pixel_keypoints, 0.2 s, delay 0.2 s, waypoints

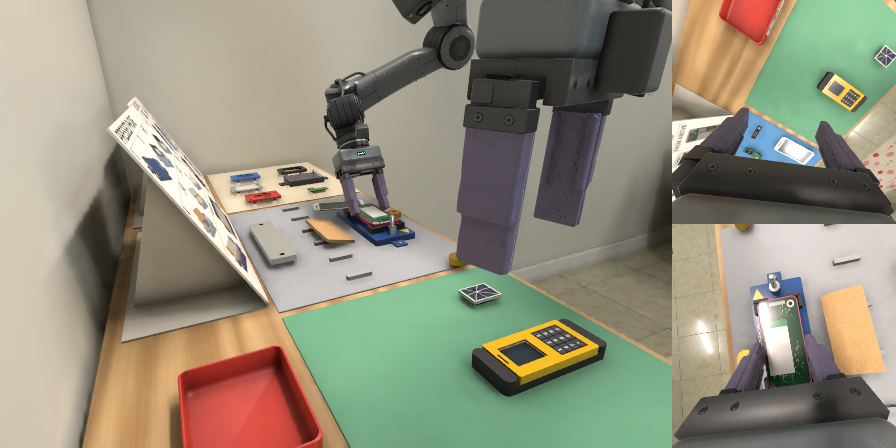R 69 -36 861, 23 96 -13, -92 17 -34, 57. L 118 -1 256, -1 94 35, 72 -24 65, 94. Base. Camera 311, -5 -93 -35

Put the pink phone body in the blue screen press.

R519399505546475501517483506 L729168498 B500500500
